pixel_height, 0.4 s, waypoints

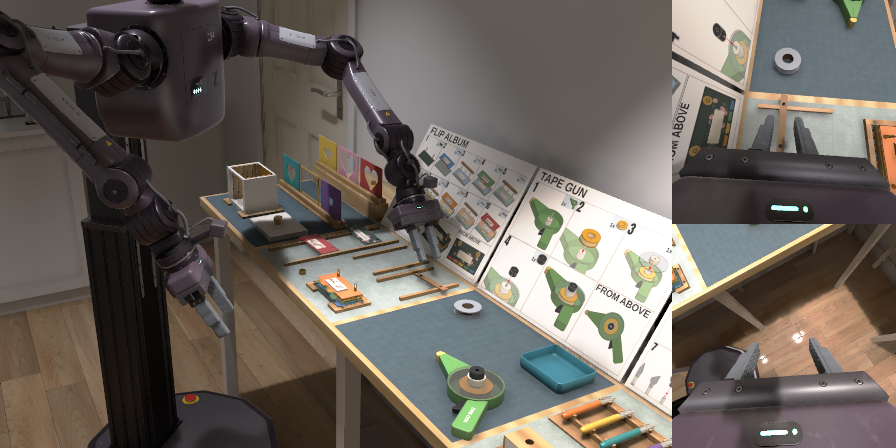R -191 626 1116, 50 87 2, 4 0 -100, 71. L 211 700 1537, 27 79 -55, -89 0 -45, 28. Camera 771, 0 38 93, 100 0 0

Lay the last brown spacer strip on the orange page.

R222317145 L430276020500501500500
